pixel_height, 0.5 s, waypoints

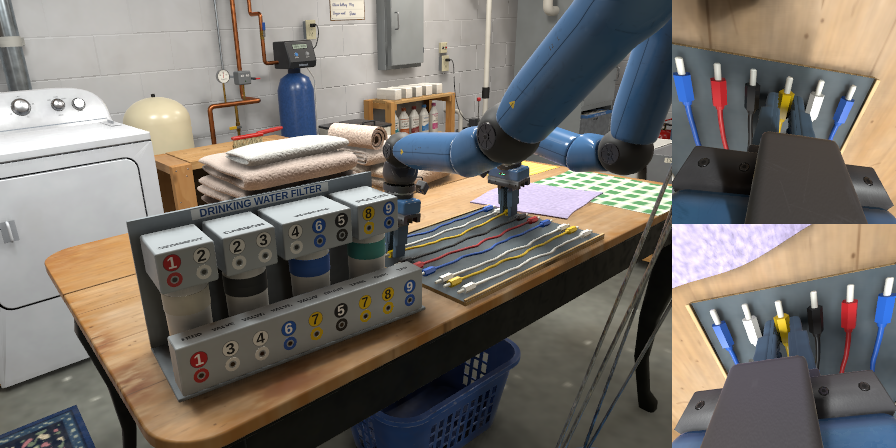R 433 456 1338, 8 100 6, 60 0 -80, 14. L 107 454 1094, -8 100 -5, -58 -1 81, 14. Base. Camera 485, -2 33 94, 100 5 0

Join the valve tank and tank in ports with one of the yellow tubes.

R504193092505476504486 L402206156522525522486 B500500500
